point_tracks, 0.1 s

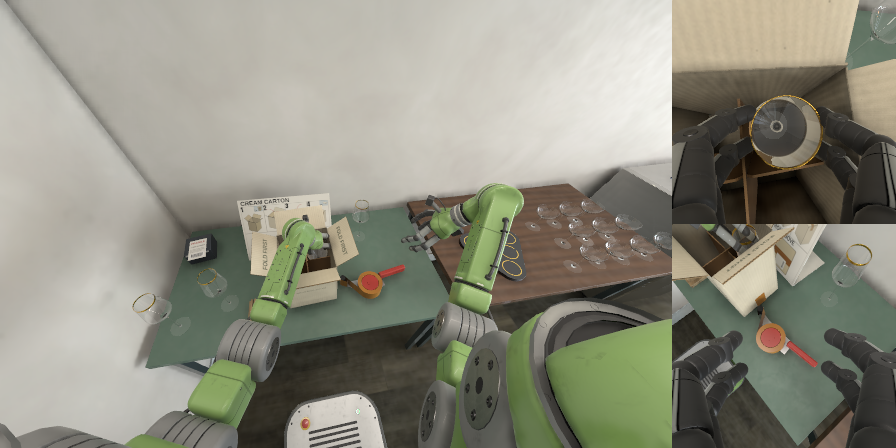R 251 31 723, -50 33 80, 50 -65 57, 78, tips 18 -47 147, 18 47 147, -18 47 147, -18 -47 147. L -82 82 894, 10 22 97, 98 -16 -7, 53, tips 18 36 147, 18 -34 147, -18 -38 147, -18 36 147. Base. Head -10 48. Camera 948, 0 -67 -74
0: (446.2, 219.8, 0.626)
1: (408.1, 243.1, 0.695)
2: (417.3, 222.7, 0.751)
3: (0.018, -0.047, 0.147)
4: (0.018, 0.047, 0.147)
5: (-0.018, 0.047, 0.147)
6: (-0.018, -0.047, 0.147)
10: (307.8, 239.2, 0.778)
11: (323.5, 242.2, 0.891)
12: (305.5, 245.1, 0.897)
13: (0.018, 0.036, 0.147)
14: (0.018, -0.034, 0.147)
15: (-0.018, -0.038, 0.147)
16: (-0.018, 0.036, 0.147)
base: (0.000, 0.000, 0.000)
head: (-0.172, 0.835)

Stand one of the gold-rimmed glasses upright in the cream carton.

0: (446.1, 219.8, 0.626)
1: (408.1, 243.1, 0.695)
2: (417.3, 222.7, 0.751)
10: (307.4, 238.7, 0.776)
11: (323.3, 241.8, 0.890)
12: (305.0, 244.7, 0.895)
13: (0.018, 0.037, 0.147)
14: (0.018, -0.035, 0.147)
15: (-0.018, -0.039, 0.147)
16: (-0.018, 0.037, 0.147)
